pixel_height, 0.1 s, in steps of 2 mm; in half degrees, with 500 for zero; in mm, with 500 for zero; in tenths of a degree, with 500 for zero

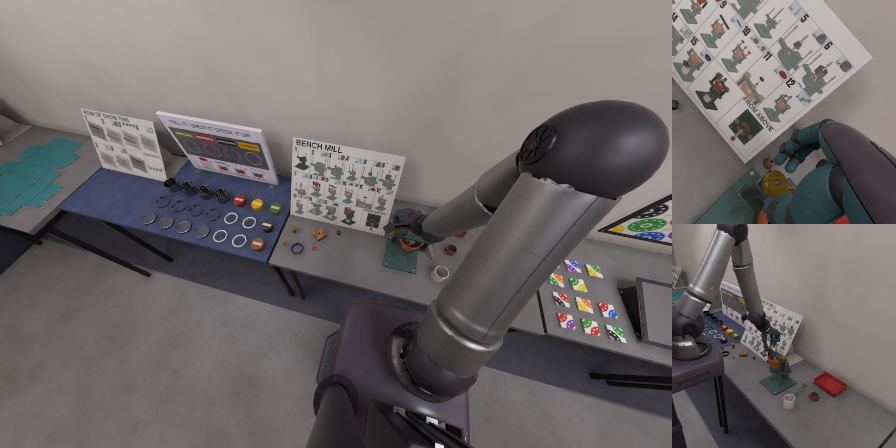R 226 698 399, 0 100 0, -5 0 100, 34, tips 15 23 124, 24 72 125, 6 72 125, -10 40 66, -22 39 59. Base. Camera 1716, 0 85 52, 100 0 0

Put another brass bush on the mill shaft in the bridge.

R400226521500500500499t500499500i500498500m500498500r500500500l500500500 B500500500
